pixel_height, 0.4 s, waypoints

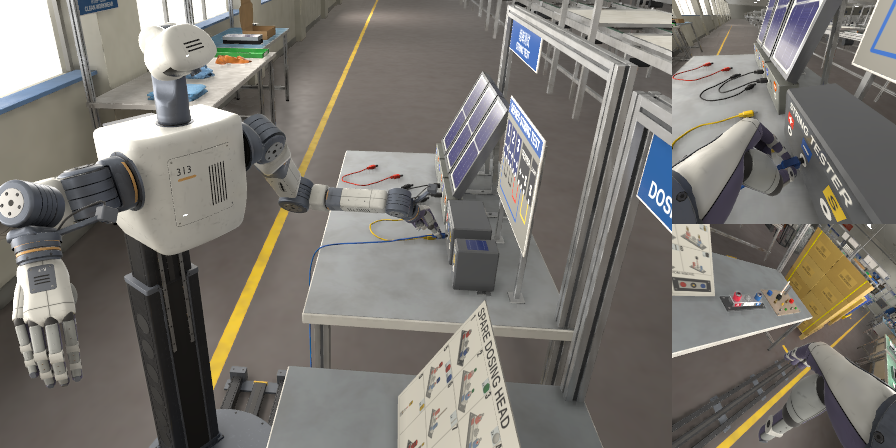R -394 537 645, 0 100 0, 41 0 -91, 96, tips 15 -12 123, 21 106 124, 4 106 125, -13 107 122, -28 104 102. L 324 807 1533, 61 79 -7, -11 0 -99, 4, tips 16 -32 124, 16 -56 126, 7 -45 63, -10 -43 56, -22 -42 51. Base. Camera 863, 0 45 89, 100 0 0

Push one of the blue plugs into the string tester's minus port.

R071349325 L443234054500500500496t503470487i506531483m500500500r500501500l501501500 B500500500
